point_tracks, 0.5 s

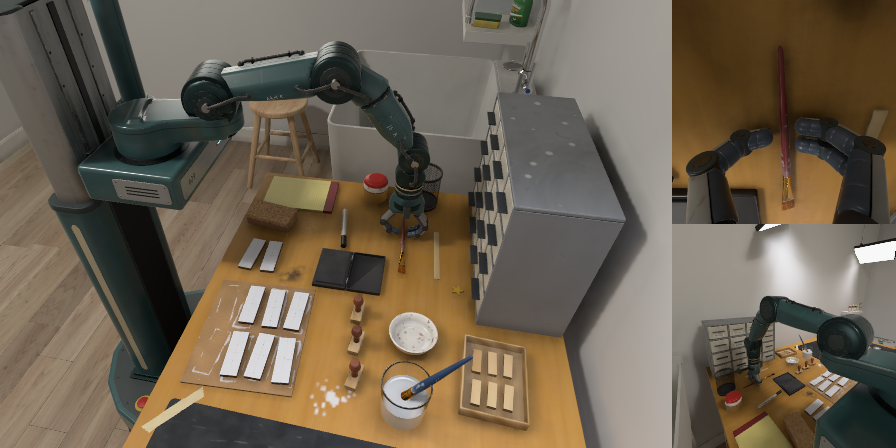R 159 24 1095, 0 75 66, 99 8 -10, 18, tips 0 -16 108, 10 15 109, -10 16 109. Camera 746, 0 -75 -66
0: (406.9, 193.2, 1.016)
1: (393.9, 232.4, 1.097)
2: (409.8, 233.7, 1.094)
3: (0.000, -0.016, 0.108)
4: (0.010, 0.015, 0.109)
5: (-0.010, 0.016, 0.109)

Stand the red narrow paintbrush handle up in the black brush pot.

0: (407.0, 194.0, 1.016)
1: (396.6, 233.3, 1.097)
2: (407.3, 234.2, 1.095)
3: (0.000, -0.010, 0.108)
4: (0.010, 0.009, 0.109)
5: (-0.010, 0.009, 0.109)
